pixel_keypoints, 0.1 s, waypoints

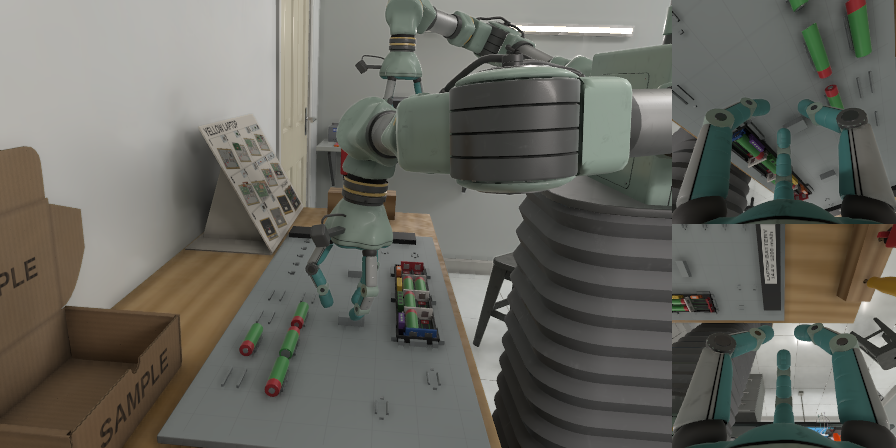R 143 -242 1184, -3 96 27, 58 -21 79, 28, tips 0 -22 147, 20 11 147, -19 11 147. L 16 109 725, -14 95 28, -99 -16 5, 38, tips 0 27 147, 23 -14 147, -23 -14 147. Base. Camera 376, 3 -96 -27

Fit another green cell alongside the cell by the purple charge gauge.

R564262501556344503565342498t500500500i499500499m500500500 L477503478452622479492628477t500500500i500500500m500500500 B500500500
